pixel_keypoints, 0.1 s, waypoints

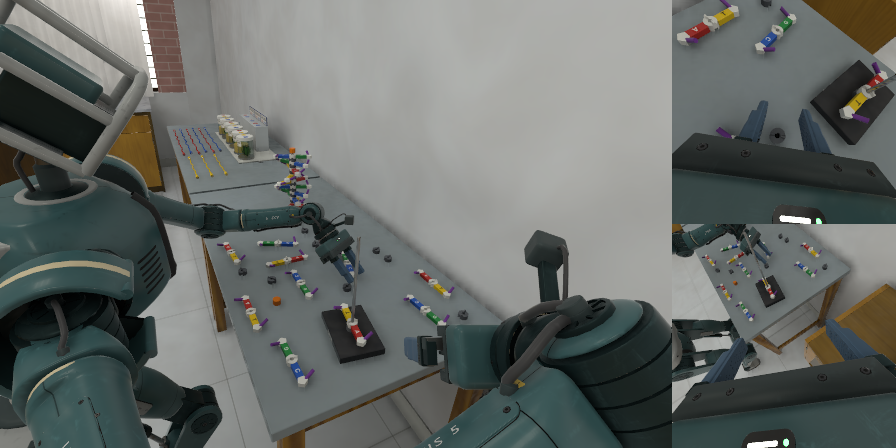R 142 135 393, -6 27 96, 100 2 5, 110. L 53 140 1004, 57 82 -2, -55 37 -75, 44. Base. Camera 1429, 4 -89 -46

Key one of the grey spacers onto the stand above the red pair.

R690697500 L488523510507582510518566510 B499500500
